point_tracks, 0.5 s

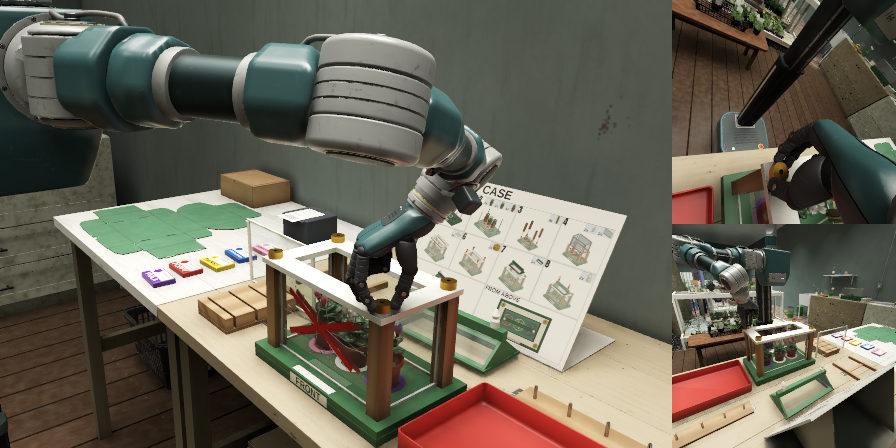R 65 106 822, -1 95 31, -100 0 -2, 18, tips 17 30 124, 24 62 125, 7 64 125, -10 40 62, -21 40 56. Base. Camera 565, 1 -95 -30
0: (384.6, 217.1, 0.785)
1: (395.3, 299.3, 0.822)
2: (368.4, 299.3, 0.822)
3: (0.017, 0.030, 0.124)
4: (0.024, 0.062, 0.125)
5: (0.007, 0.064, 0.125)
6: (-0.010, 0.040, 0.062)
7: (-0.021, 0.040, 0.056)
base: (0.000, 0.000, 0.000)

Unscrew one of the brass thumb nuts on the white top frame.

0: (385.6, 216.5, 0.786)
1: (384.9, 295.7, 0.832)
2: (379.6, 302.0, 0.813)
3: (0.015, 0.043, 0.121)
4: (0.023, 0.057, 0.123)
5: (0.006, 0.058, 0.123)
6: (-0.010, 0.041, 0.057)
7: (-0.021, 0.041, 0.052)
